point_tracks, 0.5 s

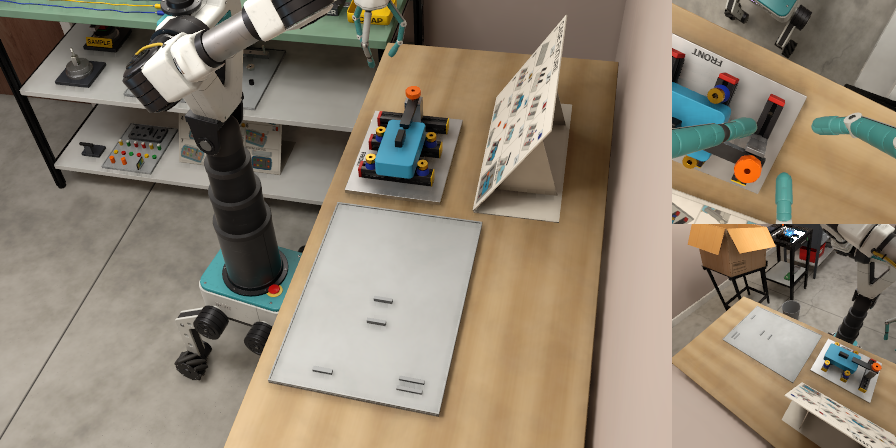R 98 -405 1973, 9 68 73, 35 -70 62, 55, tips 0 -34 199, 30 17 199, -30 17 199. Base. Camera 1375, -9 -68 -72
0: (372.8, 10.4, 1.885)
1: (370.6, 63.2, 1.949)
2: (380.7, 45.0, 1.996)
3: (0.000, -0.034, 0.199)
4: (0.030, 0.017, 0.199)
5: (-0.030, 0.017, 0.199)
base: (0.000, 0.000, 0.000)

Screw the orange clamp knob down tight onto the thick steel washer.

done
